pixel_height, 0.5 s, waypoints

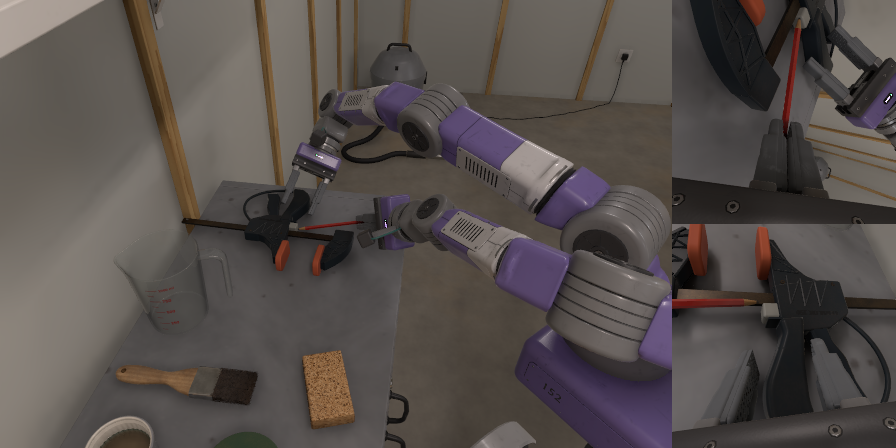R -91 650 836, -40 66 -64, -91 -37 18, 51. L 47 630 750, -50 55 67, -10 -81 58, 5. Camera 685, -1 65 76, 100 2 0

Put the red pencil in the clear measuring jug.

R297203036500500501505 L361221072492501520495
